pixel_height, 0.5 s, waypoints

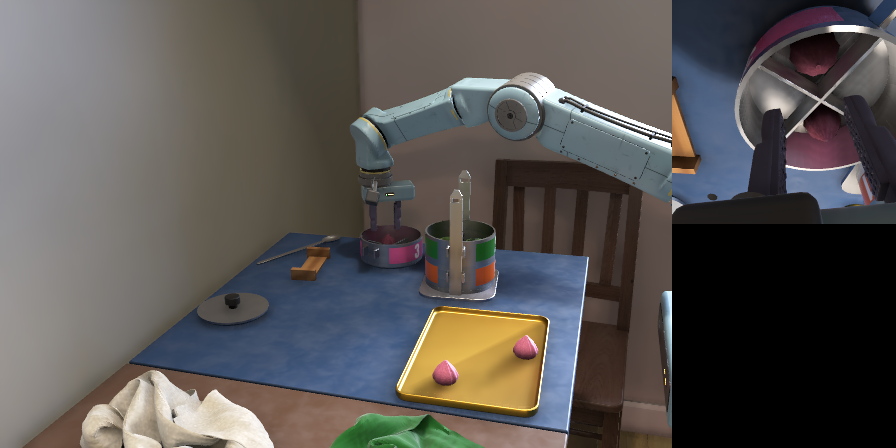R 64 493 1465, 0 100 0, 99 0 10, 37. Camera 566, -1 32 95, 100 4 0

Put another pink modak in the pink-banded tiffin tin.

R371255075500498500508
